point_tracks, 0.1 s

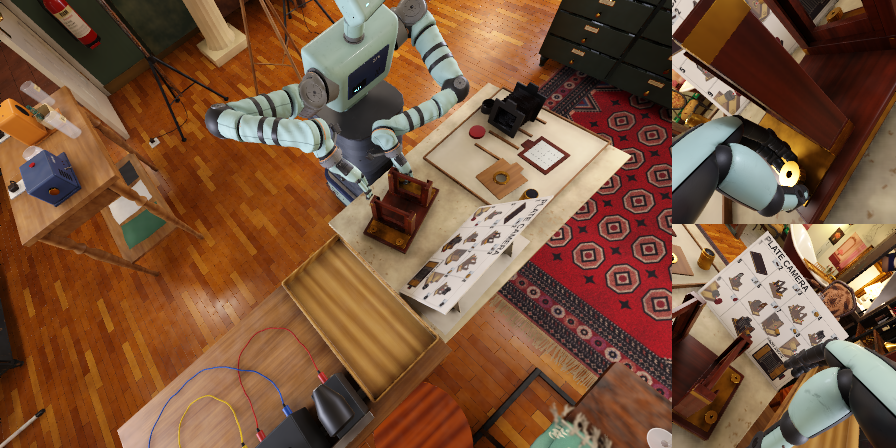R 57 -109 870, 20 40 89, 75 52 -40, 81, tips 13 -10 103, 18 89 104, 3 90 105. L 252 -172 1137, 20 40 89, -67 -61 42, 21, tips 12 -23 104, 20 -57 105, 5 -57 105. Base. Camera 1037, -20 -40 -89
0: (348.2, 161.1, 0.762)
1: (341.6, 177.4, 0.890)
2: (368.6, 193.8, 0.849)
3: (0.013, -0.010, 0.103)
4: (0.018, 0.089, 0.104)
5: (0.003, 0.090, 0.105)
10: (401.5, 158.8, 1.029)
11: (397.5, 174.6, 1.146)
12: (405.8, 180.6, 1.128)
13: (0.012, -0.023, 0.104)
14: (0.020, -0.057, 0.105)
15: (0.005, -0.057, 0.105)
base: (0.000, 0.000, 0.000)

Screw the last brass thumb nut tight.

0: (348.3, 161.0, 0.762)
1: (341.7, 177.3, 0.890)
2: (368.7, 193.7, 0.849)
10: (401.5, 158.8, 1.029)
11: (399.5, 176.0, 1.141)
12: (403.9, 179.1, 1.132)
13: (0.016, -0.052, 0.092)
14: (0.018, -0.041, 0.101)
15: (0.004, -0.043, 0.100)
